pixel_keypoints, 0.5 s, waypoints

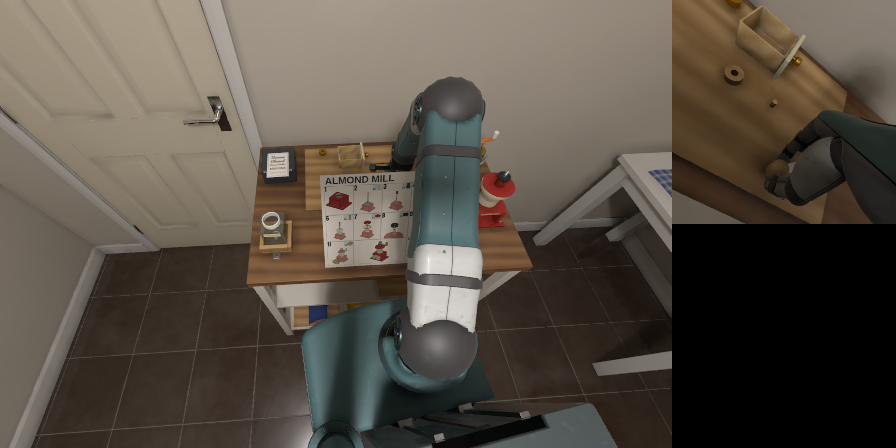R 181 -112 1023, -3 78 62, 9 -62 78, 8, tips 15 30 124, 16 64 125, 6 44 68. Base. Head -12 58. Camera 1702, 0 -52 -85

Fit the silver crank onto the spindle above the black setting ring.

R565383448559435456559432449t502521493i503478492m500500496 E501500
